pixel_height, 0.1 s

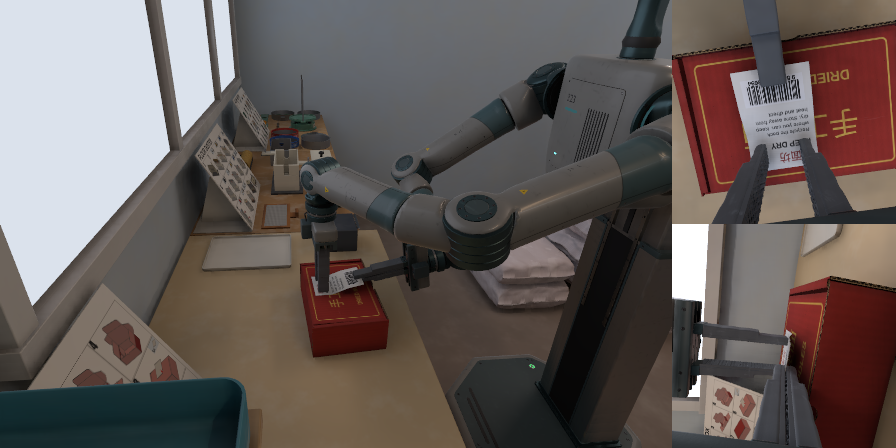R 62 547 818, -97 17 -18, 17 98 3, 0. L -25 552 804, 0 100 0, 18 0 -98, 36. Base. Camera 644, 1 45 89, 100 -1 0

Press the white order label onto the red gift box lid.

R358275098500500500499 L321282088500500500499 B500500500
